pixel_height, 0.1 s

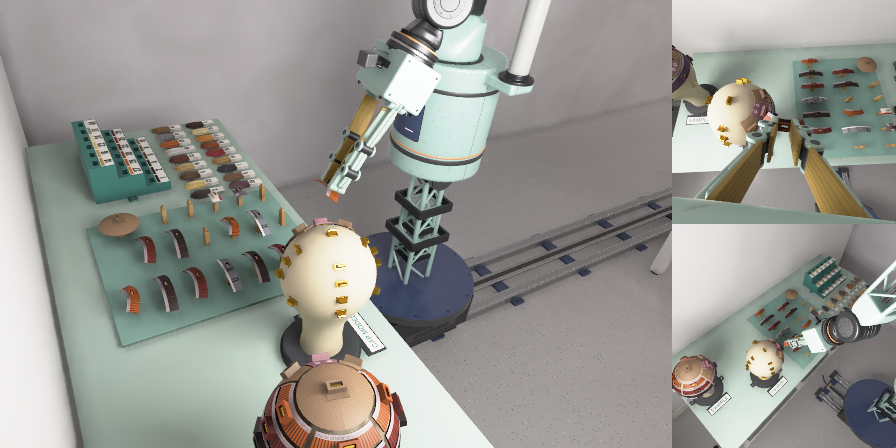R 43 478 804, -43 87 -24, -35 9 93, 22. Camera 788, 5 59 81, 100 -8 0

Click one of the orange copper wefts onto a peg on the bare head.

R360181322499504508478
